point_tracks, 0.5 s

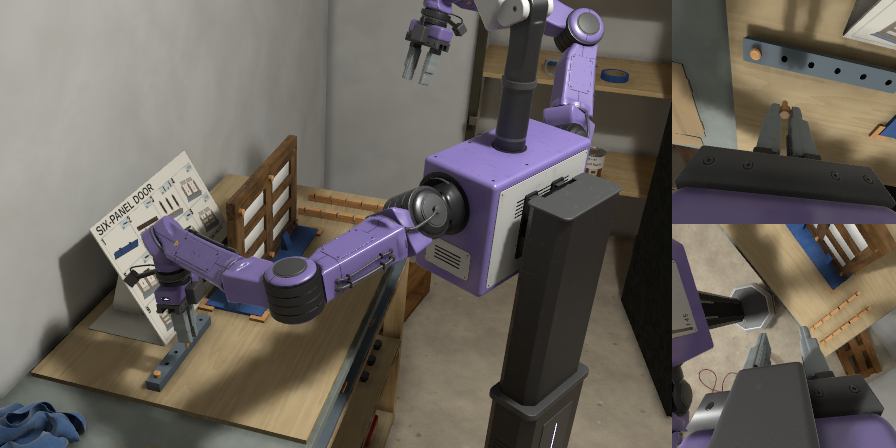R 188 -343 1792, -28 93 26, -69 -38 62, 40. L -299 220 1546, 11 91 40, 28 -41 86, 13. Base. Camera 1924, 3 -87 -49
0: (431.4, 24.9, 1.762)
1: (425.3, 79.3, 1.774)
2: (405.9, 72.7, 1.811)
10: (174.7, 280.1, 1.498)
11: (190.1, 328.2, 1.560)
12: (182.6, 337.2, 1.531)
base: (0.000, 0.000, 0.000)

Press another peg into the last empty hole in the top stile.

0: (431.7, 24.9, 1.763)
1: (425.5, 79.3, 1.775)
2: (406.1, 72.6, 1.812)
10: (250.9, 236.9, 1.567)
11: (242.0, 294.3, 1.580)
12: (239.2, 295.1, 1.560)
